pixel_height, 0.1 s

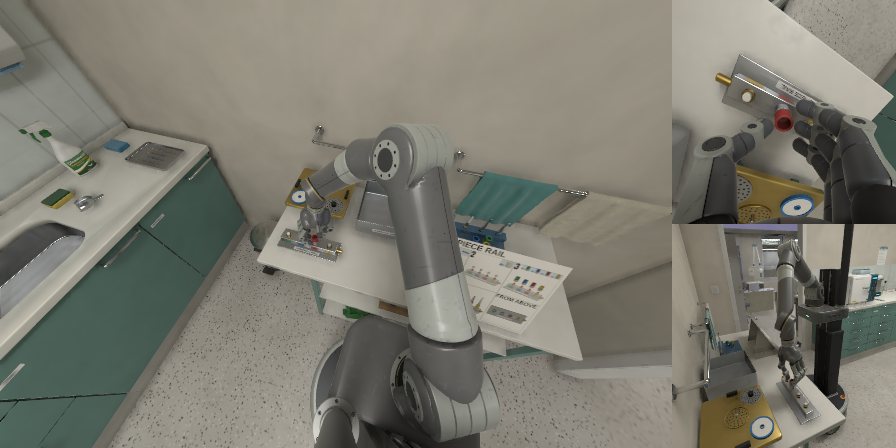R -88 798 499, -9 100 -1, -98 -9 -16, 28, tips 0 -27 176, 30 24 178, 0 24 178, -30 24 178. Base. Camera 904, 0 82 57, 100 0 0

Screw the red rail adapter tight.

R314234106500447500501t500501500i500500500m500500500r500500500 B500500500
